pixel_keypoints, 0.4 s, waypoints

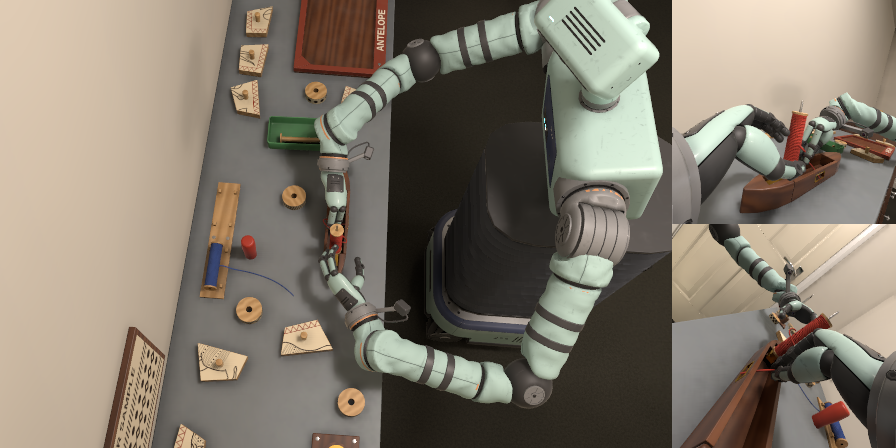R -4 1 1282, -11 75 66, 3 66 -75, 0, tips 13 36 105, 18 43 106, 3 38 105. L 20 64 1203, 10 -69 71, 86 42 29, 40, tips 13 -13 104, 17 -66 105, 3 -66 105. Base. Camera 1213, 4 -41 -91

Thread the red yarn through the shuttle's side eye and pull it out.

R501434509500497509500505509t500508498i499494498m500499500 L511598481526561498509533499t500500500i500499500m500500500 B500500500
